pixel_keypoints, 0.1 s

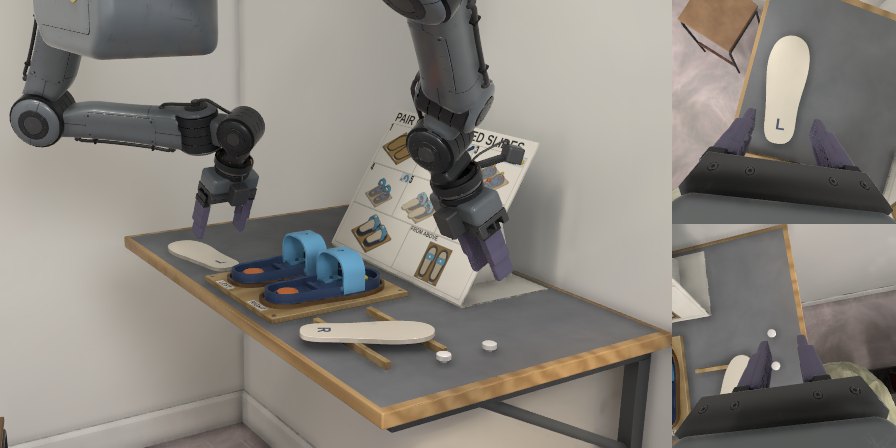R 214 55 1353, 39 79 47, 53 23 -82, 38. L -217 3 1812, -25 80 55, 80 -15 58, 76. Base. Camera 1361, 1 -96 -26

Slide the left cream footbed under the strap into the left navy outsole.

R624453500 L395430503404502503360514502 B500500500
